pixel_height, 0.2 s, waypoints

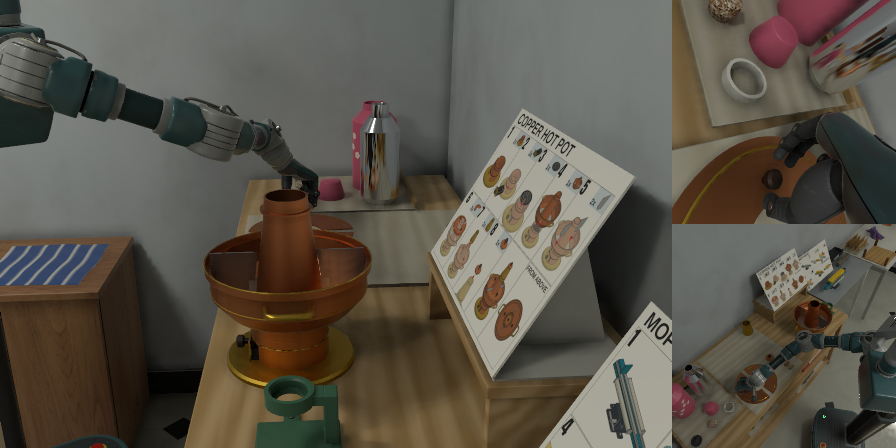R -100 578 1717, 6 99 -14, 73 5 68, 35, tips 15 22 124, 24 72 125, 7 71 125, -10 40 67, -21 39 59. Base. Camera 623, 0 34 94, 100 1 0

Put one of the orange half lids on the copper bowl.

R299212030500500500499t500500500i500500500m500500500l500500500 B500500500
